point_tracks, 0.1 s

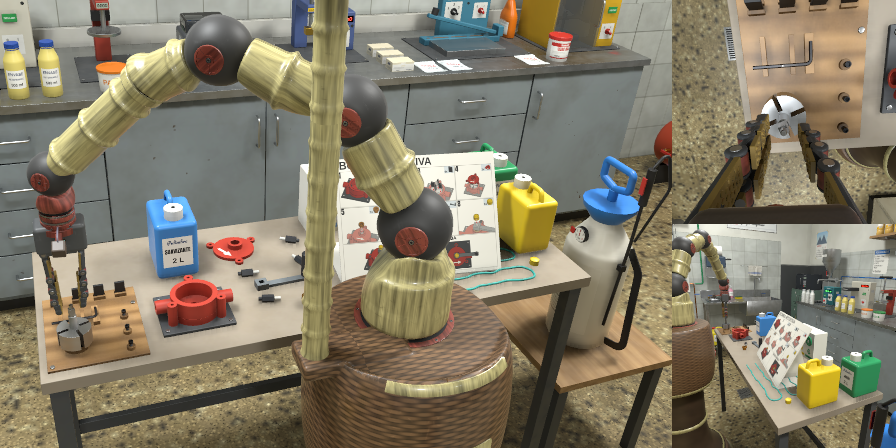R -530 149 1474, -6 87 50, 94 -12 32, 32. Base. Camera 1012, 6 -87 -50
0: (61.3, 246.4, 1.414)
1: (55.0, 299.6, 1.466)
2: (82.7, 295.6, 1.482)
base: (0.000, 0.000, 0.000)

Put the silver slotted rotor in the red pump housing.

0: (62.7, 256.2, 1.425)
1: (56.3, 308.7, 1.477)
2: (83.8, 304.6, 1.493)
